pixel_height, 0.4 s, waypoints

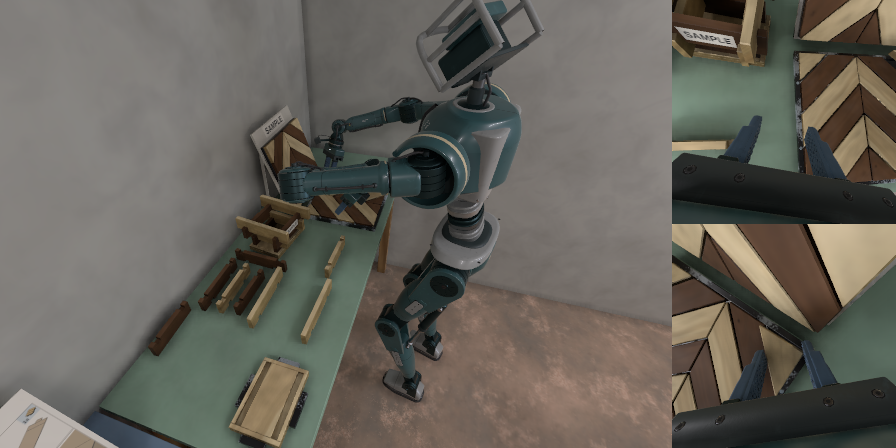R -46 781 1303, -26 93 -26, -46 12 88, 45. L 15 708 947, -45 85 27, 52 0 86, 55. Base. Camera 837, -1 64 77, 100 2 0

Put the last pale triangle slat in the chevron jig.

R328172056500500500490 L342206128500500500501 B500500500
